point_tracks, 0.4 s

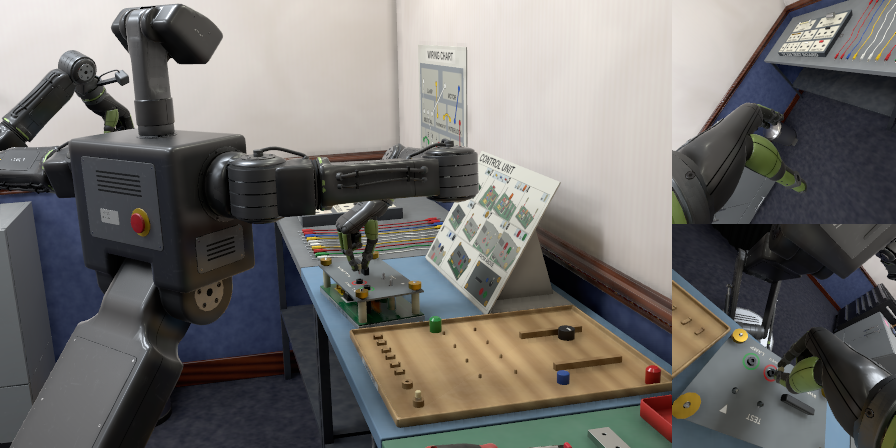R 47 81 1577, 5 97 25, -95 12 -29, 0, tips 15 37 125, 16 56 126, 7 45 62, -10 43 56, -22 42 51. L -522 -186 1863, 5 97 24, -31 24 -92, 96, tips 15 12 123, 21 -106 124, 4 -106 125, -13 -107 122, -28 -104 102. Base. Camera 579, -5 -97 -25
0: (355.8, 205.6, 1.547)
1: (362.7, 262.1, 1.580)
2: (353.5, 263.4, 1.574)
3: (0.015, 0.037, 0.125)
4: (0.016, 0.056, 0.126)
5: (0.007, 0.045, 0.062)
6: (-0.010, 0.043, 0.056)
7: (-0.022, 0.042, 0.051)
10: (113.0, 95.9, 1.834)
11: (104.7, 149.8, 1.810)
12: (132.0, 142.5, 1.917)
13: (0.015, 0.012, 0.123)
14: (0.021, -0.106, 0.124)
15: (0.004, -0.106, 0.125)
16: (-0.013, -0.107, 0.122)
17: (-0.028, -0.104, 0.102)
base: (0.000, 0.000, 0.000)

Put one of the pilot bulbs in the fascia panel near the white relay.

0: (355.1, 208.3, 1.554)
1: (362.5, 265.3, 1.581)
2: (353.4, 266.6, 1.575)
3: (0.016, 0.047, 0.122)
4: (0.018, 0.046, 0.122)
6: (-0.010, 0.044, 0.056)
10: (112.9, 95.9, 1.834)
11: (104.7, 149.9, 1.810)
12: (132.0, 142.5, 1.917)
